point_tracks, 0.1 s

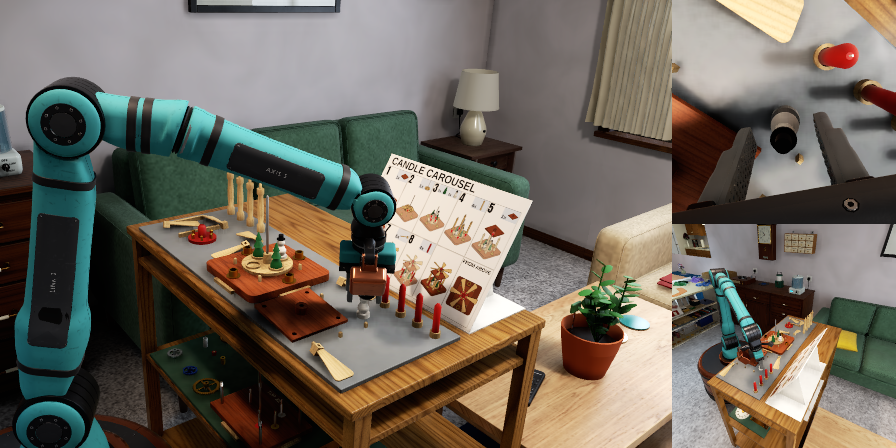R 59 150 1314, -4 87 49, 100 5 0, 49. Base. Camera 675, 4 -93 -36
0: (367.1, 245.6, 1.255)
1: (346.8, 294.0, 1.314)
2: (379.9, 295.7, 1.314)
base: (0.000, 0.000, 0.000)

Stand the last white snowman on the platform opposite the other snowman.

0: (366.3, 254.9, 1.263)
1: (346.2, 302.6, 1.322)
2: (379.1, 304.2, 1.321)
